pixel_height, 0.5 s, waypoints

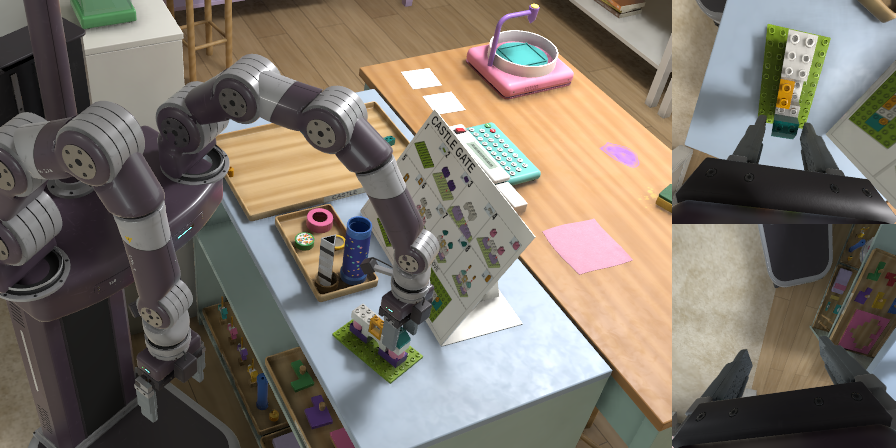R -183 1177 843, 0 100 0, 61 0 79, 94. L 214 1243 1044, 0 100 0, 71 0 70, 49. Base. Camera 1325, 5 68 73, 100 -7 0

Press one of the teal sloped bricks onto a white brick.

R172391148 L403294151500491500500 B500500500
